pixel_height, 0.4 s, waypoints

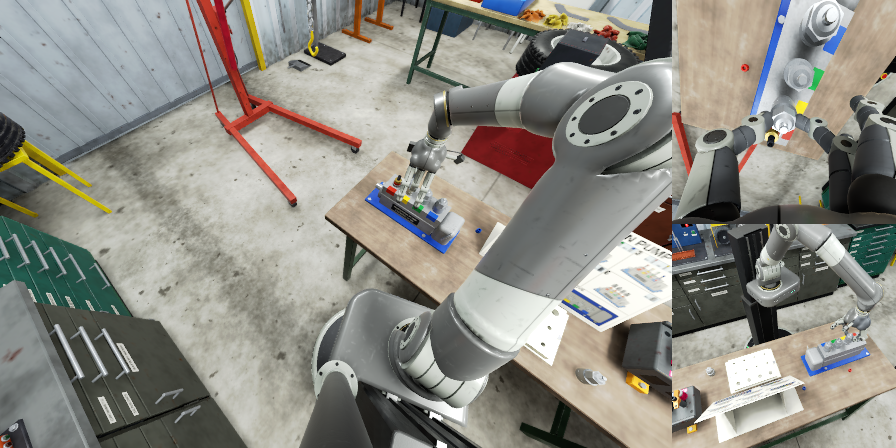R 285 628 528, -1 100 0, -40 0 -92, 24, tips 0 -25 175, 30 95 176, 0 22 177, -30 95 176. Base. Camera 820, 0 87 49, 100 0 0

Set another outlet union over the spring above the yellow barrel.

R414181185500500499485t500526489m500461480r500500500 B500500500
